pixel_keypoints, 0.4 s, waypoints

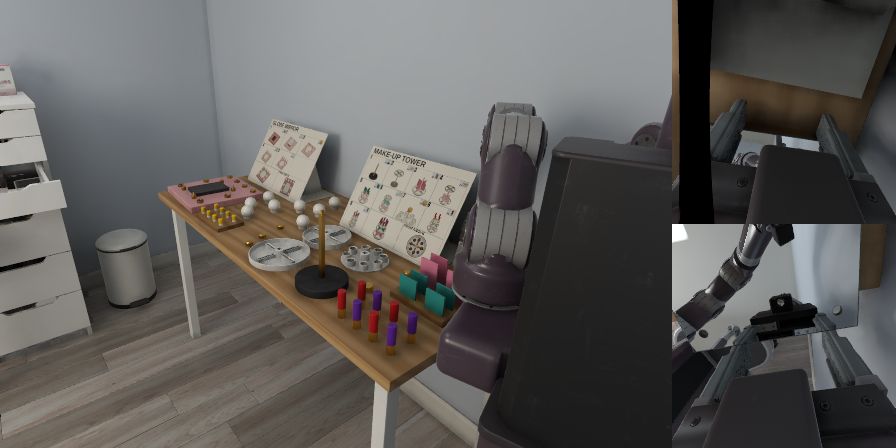R 523 179 1067, -7 89 46, 77 -24 59, 80. L 380 100 1226, -15 82 55, 77 -24 59, 80. Base. Camera 600, 1 -92 -40

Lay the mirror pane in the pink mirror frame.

R731551477706622479725602479 L643502494647554476629568479 B501500501
